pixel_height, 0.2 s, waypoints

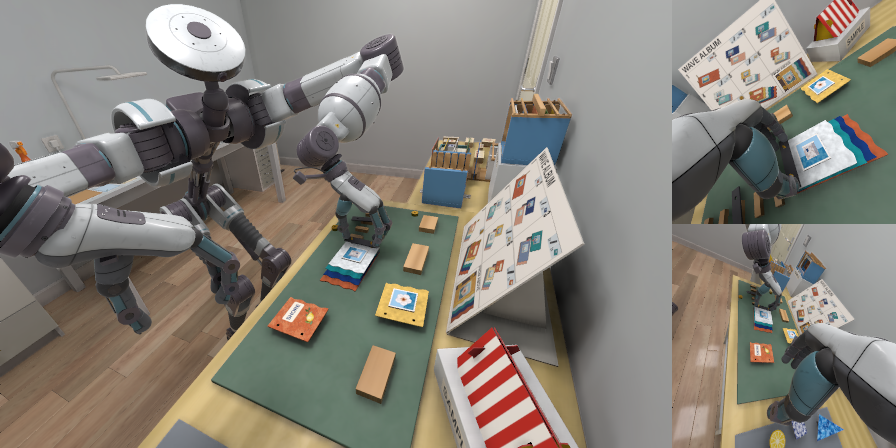R -227 283 282, -1 100 0, 84 1 55, 77, tips 21 9 153, 30 107 155, 6 107 154. L 36 447 647, 0 100 0, -91 0 41, 61, tips 20 -14 153, 30 -100 155, 6 -90 154. Camera 506, -4 53 85, 100 7 0

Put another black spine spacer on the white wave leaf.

R180300224500500500501t500500500i500500500m500500500 L361236057500500500485t501489499i499508499m500500500
